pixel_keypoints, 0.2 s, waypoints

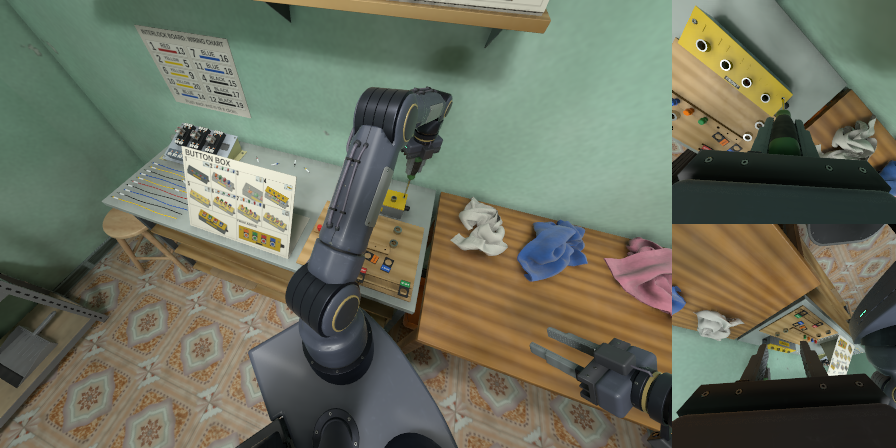R 415 233 476, -35 -10 93, -86 42 -28, 45. L 265 -185 822, 2 58 81, 96 -25 16, 29. Base. Head 60 55. Camera 1557, 0 -57 -82

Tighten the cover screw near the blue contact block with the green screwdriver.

R801740501718661500698688500 L586374506579421496574418514 B500500500
